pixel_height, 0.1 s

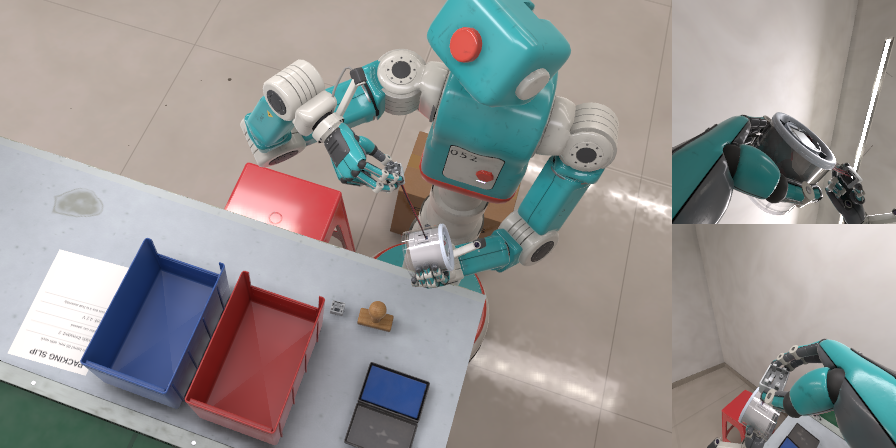R 92 757 458, 87 47 -16, -4 -26 -97, 19, tips 8 15 83, 16 43 84, 4 44 84, -6 28 37, -14 27 34. L 153 876 411, -35 -91 24, 2 25 97, 59, tips 10 4 82, 14 -66 82, 3 -64 84, -8 -65 81, -19 -69 67. Camera 1228, 2 89 45, 100 -3 0

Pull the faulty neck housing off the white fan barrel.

R393175469500500500485t506527490i498487495m499485493r500500500l500500500 L430249351500500500485t502458494i500520502m501517498r501510501
